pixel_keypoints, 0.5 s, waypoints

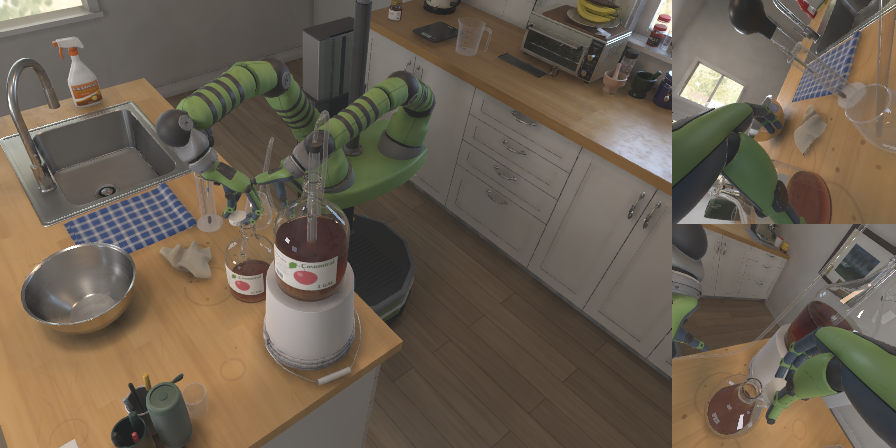R -233 -21 1210, -5 72 69, 97 20 -14, 38, tips 15 14 146, 23 67 144, 6 67 144. L -200 -20 1410, -23 93 30, 97 19 17, 118, tips 15 37 136, 23 -122 137, 6 -121 137. Camera 1125, 5 -72 -69

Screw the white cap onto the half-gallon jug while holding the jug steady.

R402423506397481504415485508t501514501i499491498m500496499 L428429504446500465395489484t500503498i500500500m500500500
